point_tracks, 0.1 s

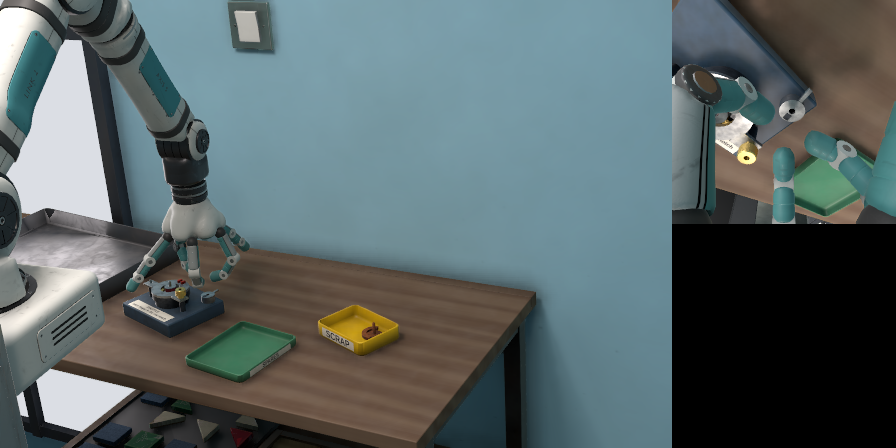R -230 95 1876, 8 92 38, 60 26 -75, 33, tips 0 -25 133, 113 -37 129, 14 20 133, -15 20 133, -112 -36 129. Camera 852, -8 -92 -38
0: (191.6, 213.7, 1.830)
1: (192.7, 273.8, 1.896)
2: (208.5, 283.2, 1.856)
3: (0.000, -0.025, 0.133)
4: (0.113, -0.037, 0.129)
5: (0.014, 0.020, 0.133)
6: (-0.015, 0.020, 0.133)
7: (-0.112, -0.036, 0.129)

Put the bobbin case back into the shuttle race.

0: (196.5, 217.6, 1.831)
1: (197.7, 277.5, 1.897)
2: (213.7, 287.0, 1.857)
4: (0.112, -0.036, 0.130)
5: (0.015, 0.020, 0.133)
